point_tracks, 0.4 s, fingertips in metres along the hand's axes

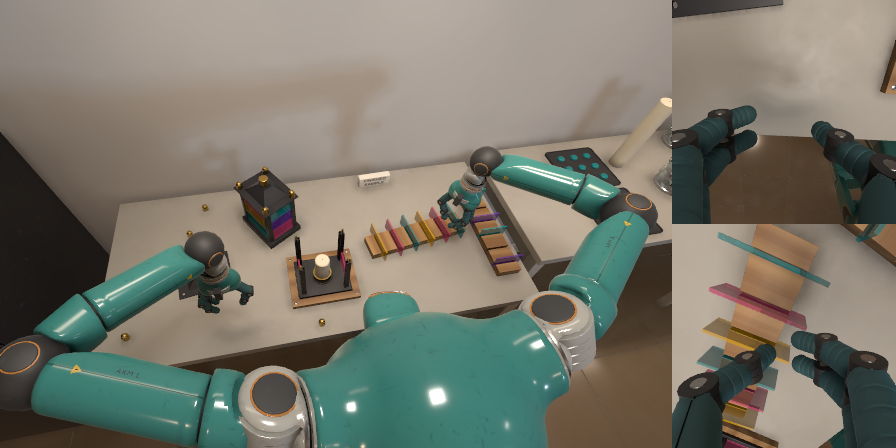R 331 -15 1068, -12 57 81, 70 63 -35, 12, tips 0 -15 145, 12 14 146, -12 14 146. L -258 189 883, -4 60 80, 98 -13 14, 46, tips 0 32 145, 12 -31 147, -12 -31 147. Base. Camera 953, 3 -59 -80
0: (465.4, 191.4, 0.971)
1: (444.3, 214.4, 1.074)
2: (453.2, 221.4, 1.063)
3 thumb: (0.000, -0.015, 0.145)
4 index: (0.012, 0.014, 0.146)
5 middle: (-0.012, 0.014, 0.146)
10: (217.0, 277.9, 0.787)
11: (241.9, 299.5, 0.888)
12: (213.9, 303.9, 0.878)
13 thumb: (0.000, 0.032, 0.145)
14 index: (0.012, -0.031, 0.147)
15 middle: (-0.012, -0.031, 0.147)
base: (0.000, 0.000, 0.000)

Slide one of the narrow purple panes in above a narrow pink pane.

0: (492.1, 182.8, 0.998)
1: (471.7, 205.6, 1.104)
2: (478.7, 213.5, 1.088)
3 thumb: (0.000, -0.016, 0.145)
4 index: (0.012, 0.013, 0.146)
5 middle: (-0.012, 0.013, 0.146)
13 thumb: (0.000, 0.033, 0.145)
